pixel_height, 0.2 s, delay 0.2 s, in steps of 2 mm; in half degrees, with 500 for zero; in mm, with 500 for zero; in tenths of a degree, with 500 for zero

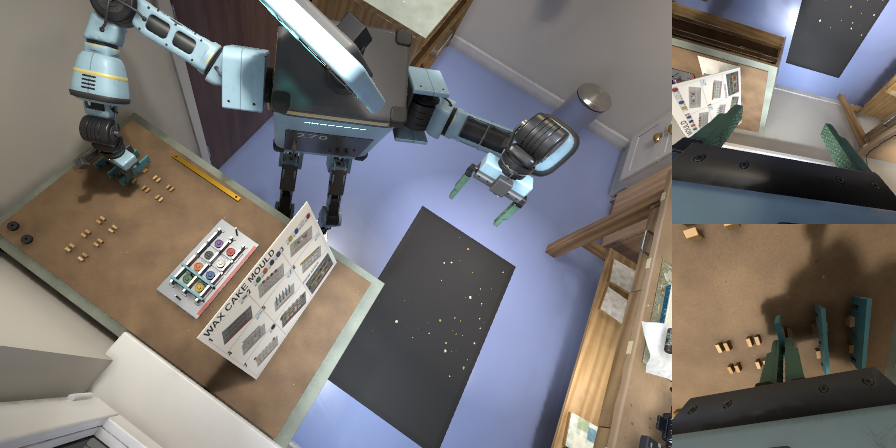R -468 1069 593, 1 100 -1, -84 1 54, 5. L 459 695 375, -17 94 -29, 86 0 -52, 110. Base. Camera 1974, 16 90 40, 98 -18 0

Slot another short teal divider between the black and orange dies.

R136179473500471500495 L475206640500500500500 B500500500
